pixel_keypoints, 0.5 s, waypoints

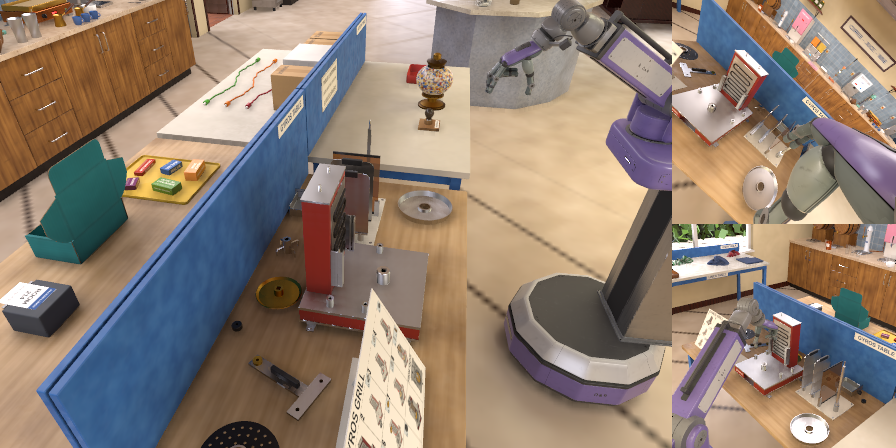R 494 -384 1322, 0 80 60, -99 -7 10, 93, tips 15 -7 122, 24 101 120, 6 102 123, -9 32 79, -18 33 71. Base. Camera 1021, -1 -81 -59

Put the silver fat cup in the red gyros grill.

R651265571653321580629321566t500519500i500483504m500479500r500500499l500500500
